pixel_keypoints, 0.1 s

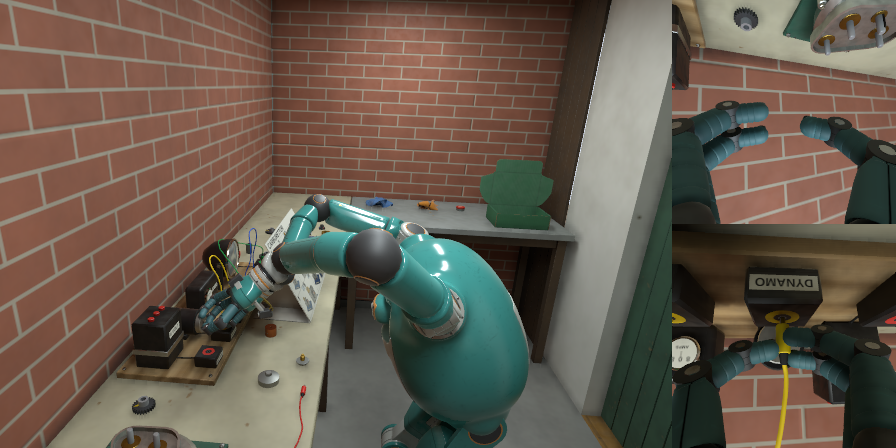R -333 282 1286, -77 61 18, 4 32 -95, 4, tips 0 -13 130, 12 7 130, -12 10 131. L -290 220 947, -78 61 -11, 29 21 -93, 26, tips 0 22 130, 12 -21 130, -12 -21 130. Base. Camera 752, 4 -95 -31

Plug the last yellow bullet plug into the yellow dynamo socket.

R417607501388640498386643504t500503498i500500500m500495498 L410598500t500500500i500500500m500500500
